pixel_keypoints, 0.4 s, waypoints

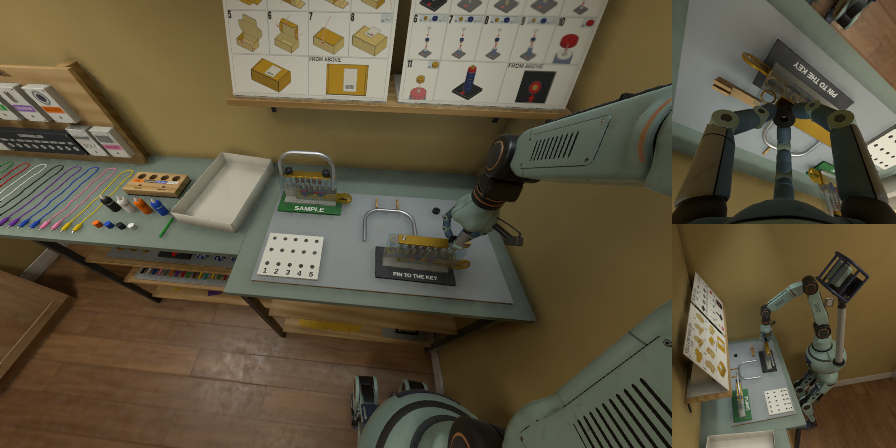R 308 39 579, 1 59 81, -100 -1 2, 19, tips 0 -17 145, 16 9 145, -15 8 145. Base. Camera 665, 0 -60 -80

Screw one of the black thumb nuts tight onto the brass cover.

R640476502621526491614516510t500521488i477484485m522484485 B499500500
